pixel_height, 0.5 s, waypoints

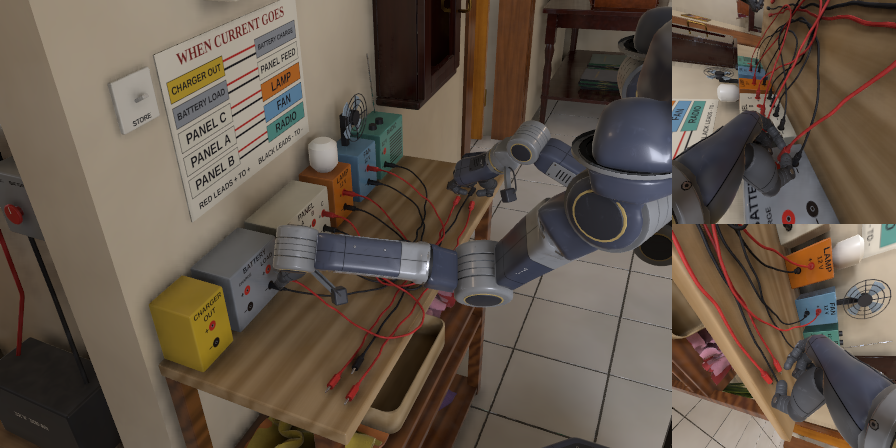R 261 715 1255, 16 84 52, -96 0 30, 9, tips 18 30 106, 18 64 108, 6 44 74, -10 41 66, -21 39 60. L -148 696 951, -55 77 32, -50 0 -86, 2, tips 19 -34 107, 18 -57 108, 6 -45 62, -10 -43 56, -22 -42 50. Base. Camera 757, -4 52 85, 100 7 0

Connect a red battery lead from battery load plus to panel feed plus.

R471193042500500500499t500500500i500500500m500500500r500500500l500500500 L280275063495499493499t500489495i502509494m500500500r500500500l500500500 B500500500
